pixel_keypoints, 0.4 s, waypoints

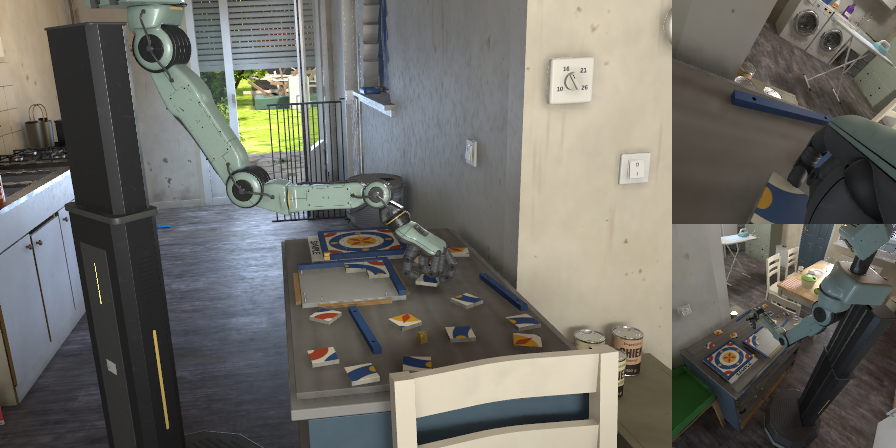R 239 148 1556, 5 96 27, 90 7 -42, 31, tips 21 22 132, 22 90 133, 8 53 78, -13 50 70. Base. Camera 617, -5 -96 -27

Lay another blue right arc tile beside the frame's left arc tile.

R563496512558560513569564511t501507499i501493498m500501499r499501497 B500500500
